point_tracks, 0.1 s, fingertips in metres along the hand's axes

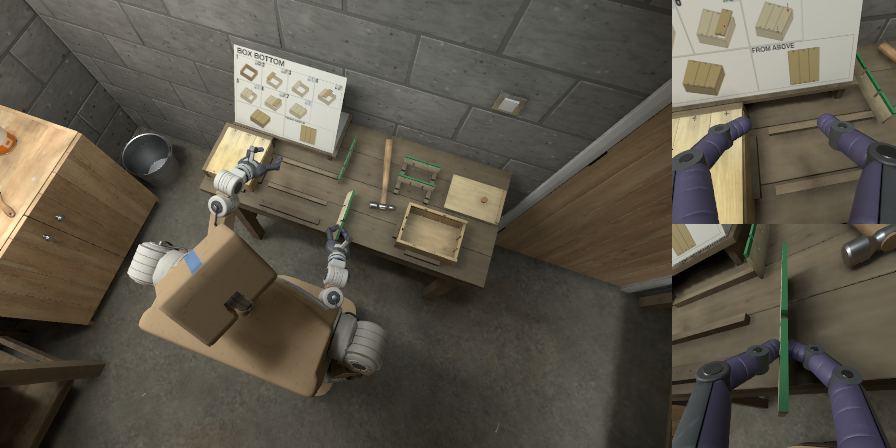R 13 17 1404, 6 -65 76, 85 43 31, 0, tips 0 -9 145, 0 7 146. L -231 -242 1329, 40 -51 77, 88 45 -16, 59, tips 0 38 146, 0 -38 146. Base. Camera 1385, -1 -31 -95
0: (336.8, 250.6, 1.313)
1: (336.2, 226.5, 1.400)
2: (340.8, 228.8, 1.407)
3 thumb: (0.000, -0.009, 0.145)
4 index: (0.000, 0.007, 0.146)
10: (249.4, 167.3, 1.238)
11: (278.7, 158.5, 1.323)
12: (259.3, 149.0, 1.336)
13 thumb: (0.000, 0.038, 0.146)
14 index: (0.000, -0.038, 0.146)
base: (0.000, 0.000, 0.000)

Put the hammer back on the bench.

0: (337.0, 248.9, 1.314)
1: (336.6, 225.0, 1.402)
2: (341.2, 227.3, 1.408)
3 thumb: (0.000, 0.016, 0.130)
4 index: (0.000, -0.030, 0.119)
10: (249.5, 167.3, 1.237)
11: (278.8, 158.5, 1.323)
12: (259.3, 149.0, 1.335)
